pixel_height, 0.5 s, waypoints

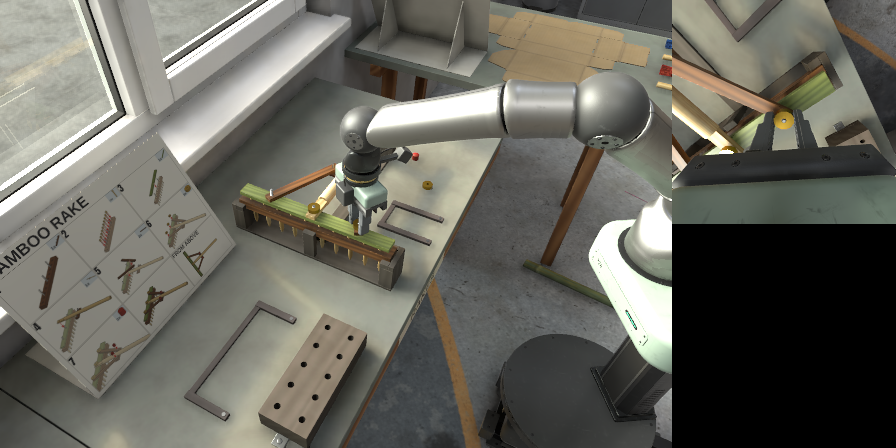R 45 745 721, 0 100 0, 50 0 -86, 25. Camera 878, 0 72 69, 100 0 0

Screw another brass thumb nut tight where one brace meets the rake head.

R359222134500568500510
